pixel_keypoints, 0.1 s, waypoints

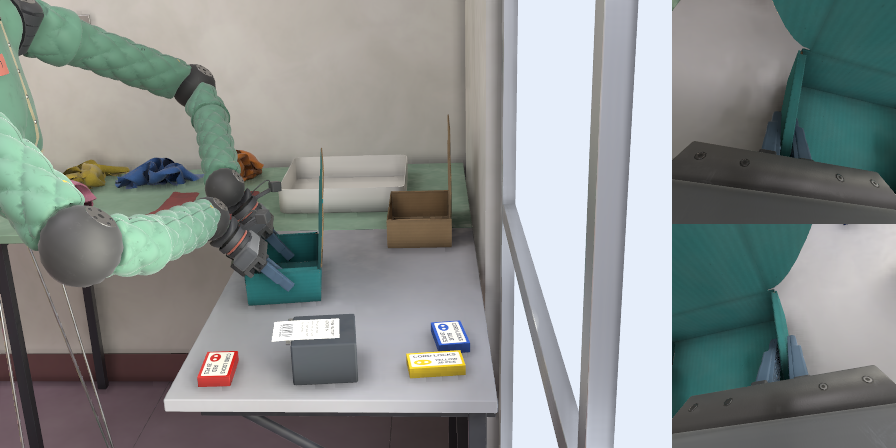R -100 119 1810, 75 62 24, 4 32 -95, 11. L -110 66 2028, 66 70 26, 4 32 -95, 9. Base. Camera 736, -5 -95 -32

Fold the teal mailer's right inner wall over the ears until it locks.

R406532500451582499450589502 L414495502451550503451545500 B500500500
